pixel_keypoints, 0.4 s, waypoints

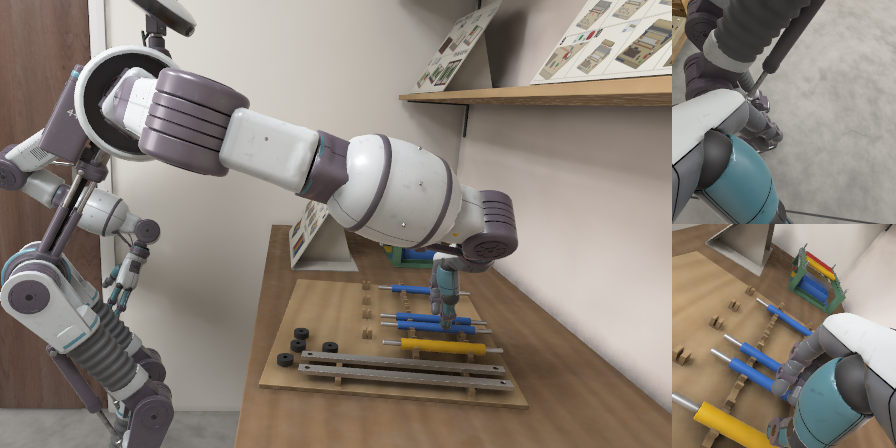R 203 166 951, -5 93 36, 6 -36 93, 24, tips 21 36 153, 33 81 154, 9 80 155. L -748 245 1660, -66 71 25, -37 -60 71, 119, tips 21 14 152, 30 -130 154, 6 -130 154. Base. Camera 1280, 6 -97 -23

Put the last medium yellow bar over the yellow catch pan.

R615558490609656485605635492t500500500i500500500m500500500 L293573500271589500274633500i500500500m500500500 B500500500
